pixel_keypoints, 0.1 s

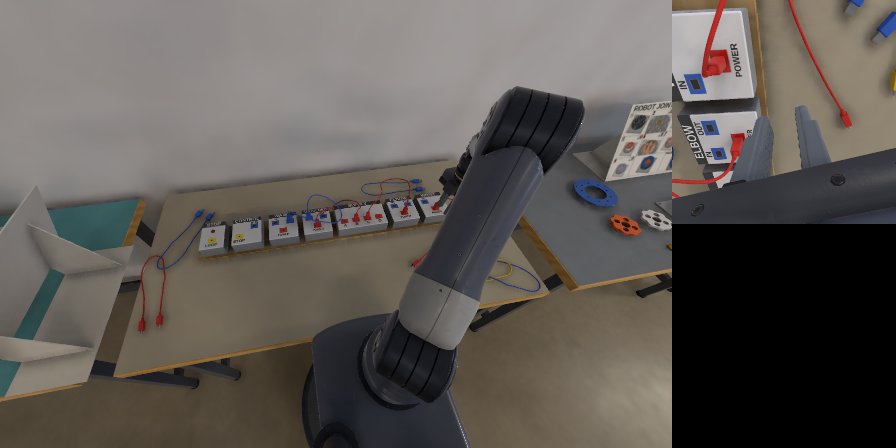R 352 -54 807, -13 63 77, 42 74 -53, 23. Base. Head -10 54. Camera 770, 0 -59 -81

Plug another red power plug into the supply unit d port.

R633437502604474491614488491 B500500500 E501500
